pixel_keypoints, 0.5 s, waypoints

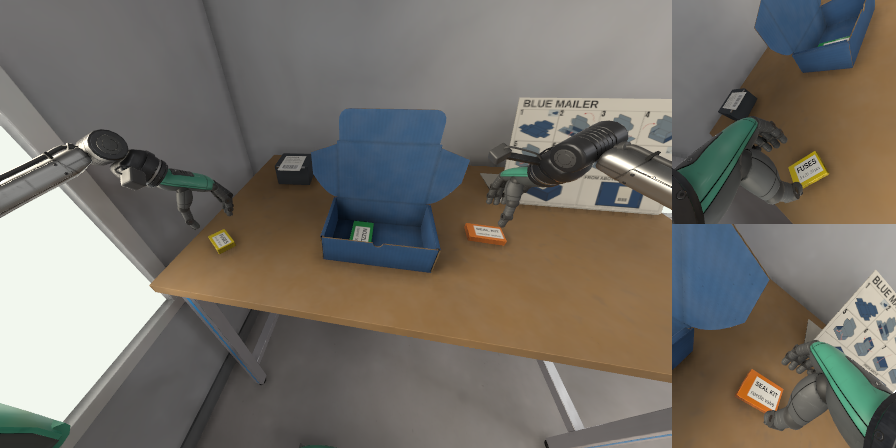R 388 -34 538, 3 76 65, 25 -63 73, 73, tips 15 2 124, 21 90 125, 4 90 126, -12 91 122, -27 91 109. L -302 -17 546, 3 77 64, -74 44 -50, 63, tips 15 -8 125, 21 -86 126, 4 -86 125, -12 -87 122, -27 -89 109. Base. Camera 421, -3 -76 -65

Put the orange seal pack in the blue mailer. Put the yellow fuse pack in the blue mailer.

R670451595652525592644493573i500499500m500499500r500499500l500502500 L368461597368530584403507584t500500500i500500500m500500500r500500500l500500500 B500500500
